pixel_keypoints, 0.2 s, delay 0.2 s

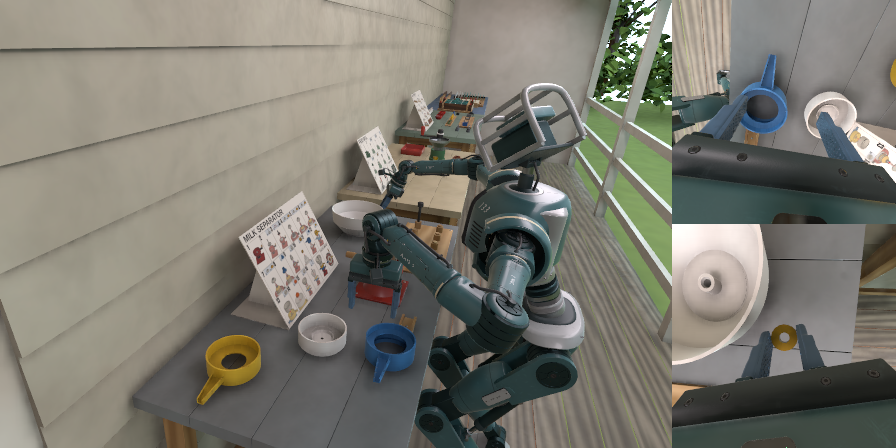R 210 -78 1942, -46 80 40, 8 -41 91, 31. L 85 193 1005, -4 92 40, -94 -17 28, 89. Base. Camera 1497, 4 -92 -40

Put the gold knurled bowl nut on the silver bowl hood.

R568422456554459459554455454 L539554500 B500500500
